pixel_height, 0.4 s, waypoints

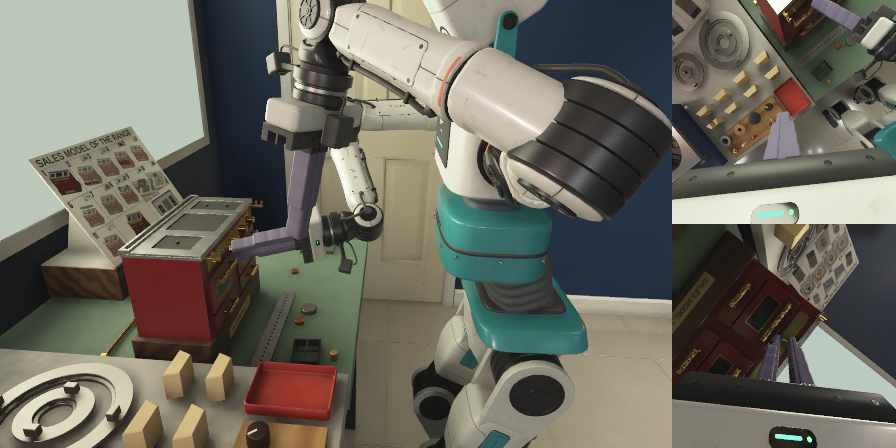R -191 373 776, -98 15 -16, -5 -87 -49, 15. L -53 228 541, -19 98 2, 59 10 80, 0. Base. Camera 592, 0 38 92, 100 1 0

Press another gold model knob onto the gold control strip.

R236249218500500500485 L297226364 B500500500
